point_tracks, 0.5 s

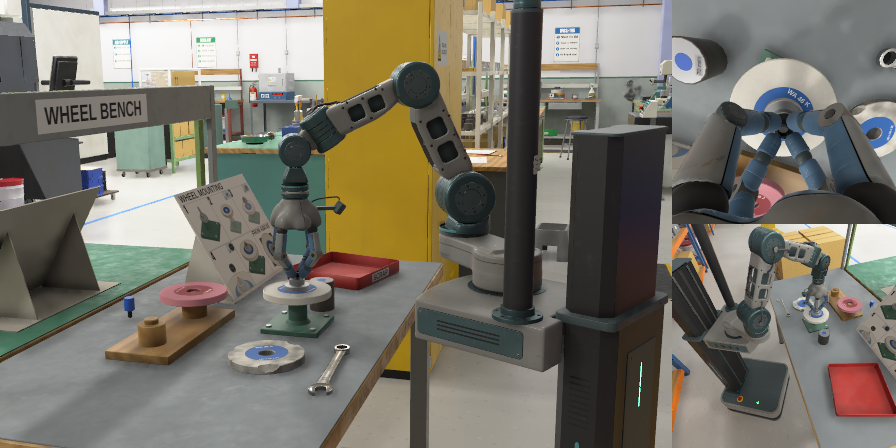R -86 100 1708, 1 98 19, -60 16 -79, 14, tips 0 -17 155, 17 0 156, 0 16 155, -18 0 156. Base. Camera 550, -1 -98 -19
0: (294.6, 214.6, 1.685)
1: (300.7, 267.2, 1.721)
2: (290.7, 270.4, 1.694)
3: (0.000, -0.017, 0.155)
4: (0.017, 0.000, 0.156)
5: (0.000, 0.016, 0.155)
6: (-0.018, 0.000, 0.156)
base: (0.000, 0.000, 0.000)

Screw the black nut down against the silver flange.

0: (294.6, 214.6, 1.686)
1: (300.2, 268.9, 1.707)
2: (291.4, 268.5, 1.712)
3: (0.000, -0.012, 0.152)
4: (0.001, 0.000, 0.147)
5: (0.000, 0.002, 0.148)
6: (-0.002, 0.000, 0.148)
